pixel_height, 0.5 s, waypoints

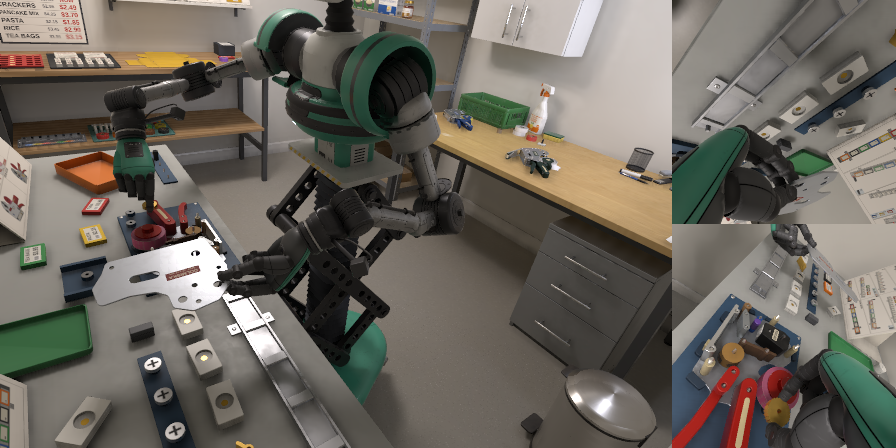R -368 462 802, 0 100 2, 41 2 -91, 13, tips 15 27 124, 15 66 125, 7 45 63, -10 43 56, -22 42 51. L -129 409 499, -91 -9 -41, 15 -98 -12, 0, tips 15 -42 124, 24 -52 124, 7 -53 125, -10 -43 56, -22 -42 51. Base. Camera 537, 5 51 86, 100 -10 0

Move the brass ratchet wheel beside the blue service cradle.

R128203060499565501487t501514496i502484495m500500500r500500500l500500500 L225277127500500500500t508457472i495519490m497523485r500500500l500500500 B500500500
